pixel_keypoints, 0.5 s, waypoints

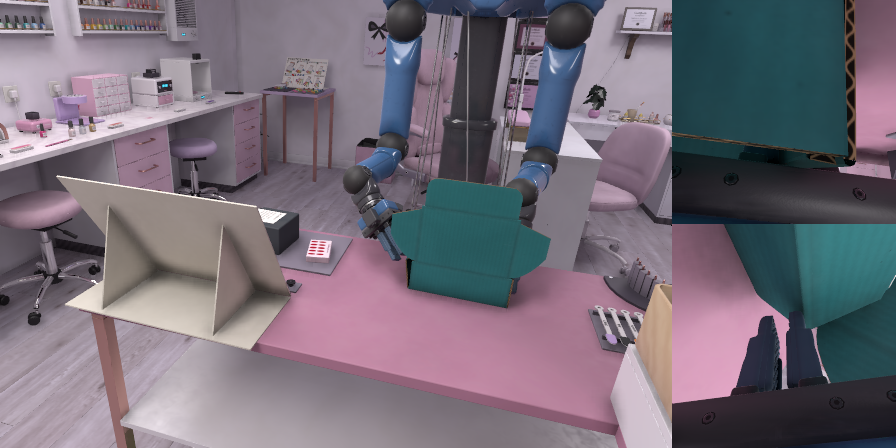R 144 67 1082, 40 80 -45, 66 -59 -47, 11. L 380 140 1034, -23 94 -26, 95 15 -27, 13. Base. Camera 546, 4 -92 -39

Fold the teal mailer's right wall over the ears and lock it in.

R538482499550555507572530491 L675522505673600505664596502 B500500500
